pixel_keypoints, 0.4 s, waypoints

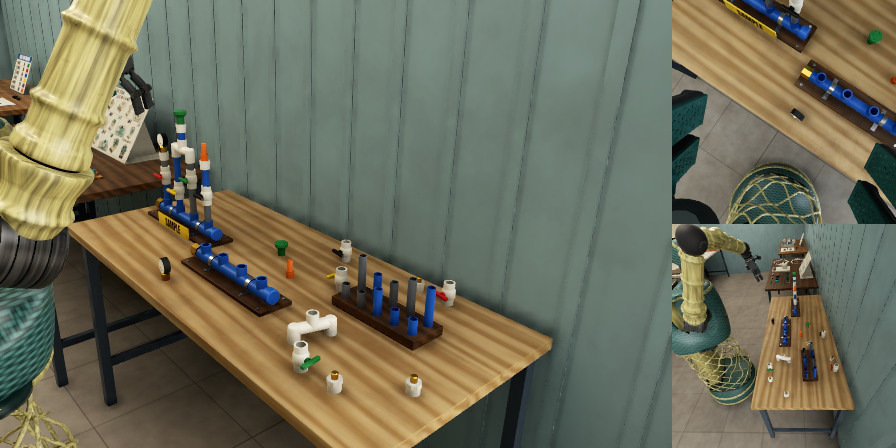R -494 -281 1359, 5 75 65, 85 31 -42, 112. Base. Camera 720, 3 -93 -36

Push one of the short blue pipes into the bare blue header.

R332280486323344484363364476 B500500500
